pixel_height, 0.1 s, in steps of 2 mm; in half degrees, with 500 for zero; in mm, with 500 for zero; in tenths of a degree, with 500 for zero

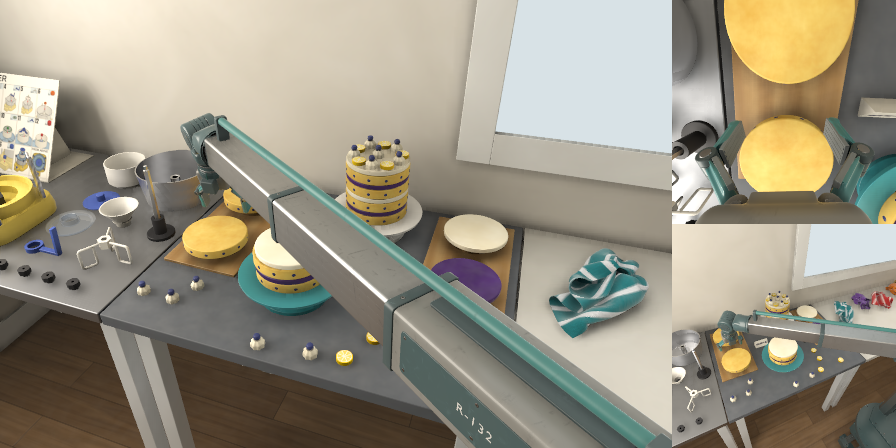R -274 664 1071, 6 96 26, 97 1 -26, 96. Base. Camera 1523, -1 56 83, 100 1 0

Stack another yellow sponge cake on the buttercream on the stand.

R222206433501495495460 B500500500
